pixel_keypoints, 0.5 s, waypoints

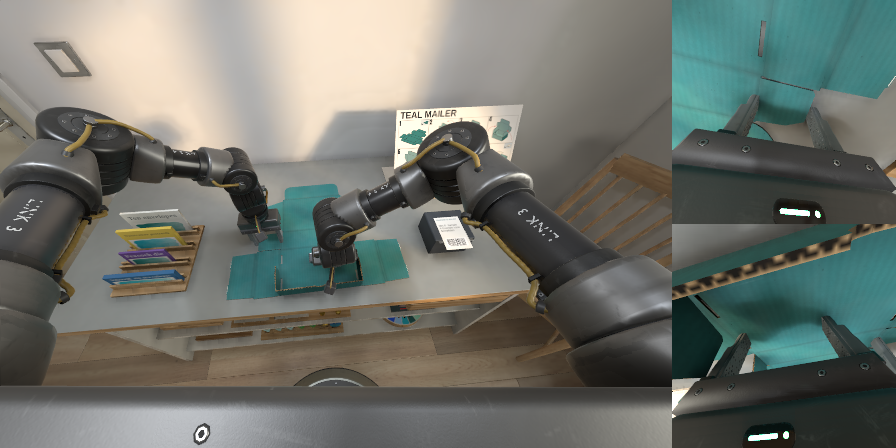R -11 102 736, -5 22 97, -99 9 -7, 100. L -214 51 780, 4 60 80, -99 13 -5, 67. Base. Head 0 53. Camera 664, 0 -61 -79

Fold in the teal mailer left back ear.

R498545514515548511476554510 L422480483421520486446515484
